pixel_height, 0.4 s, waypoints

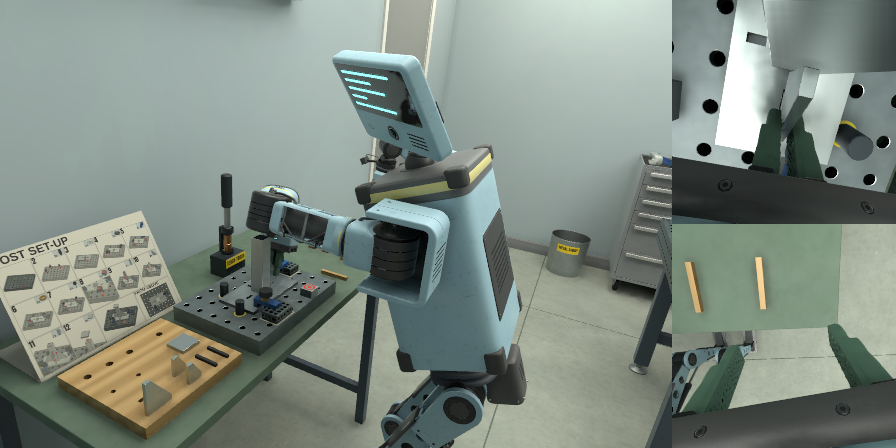R 179 514 1610, -14 99 4, 33 0 95, 79. L -150 660 1307, -12 97 -22, -88 0 48, 8. Base. Camera 719, 2 35 94, 100 -6 0

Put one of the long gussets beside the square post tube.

R375201205 L273271056500500500493 B500500500
